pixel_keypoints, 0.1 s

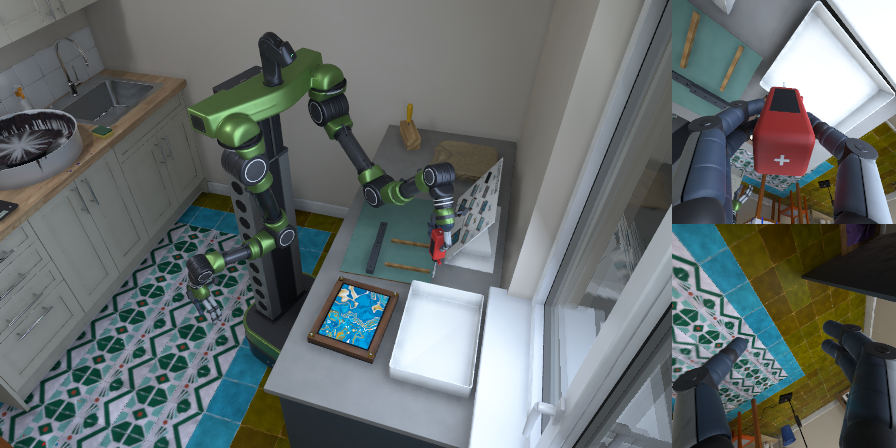R -476 341 1803, 21 89 41, 74 13 -66, 84, tips 0 -51 146, 12 50 147, -12 50 147. L 336 61 1574, 1 74 67, 27 65 -71, 35, tips 0 26 144, 12 -27 146, -12 -27 146. Base. Camera 1443, -3 -74 -67

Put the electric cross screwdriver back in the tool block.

R362595500364628502382641498t500500500i500500500m500500500 L619458517617506520611494512t500470487i500526491m500527490 B500500500
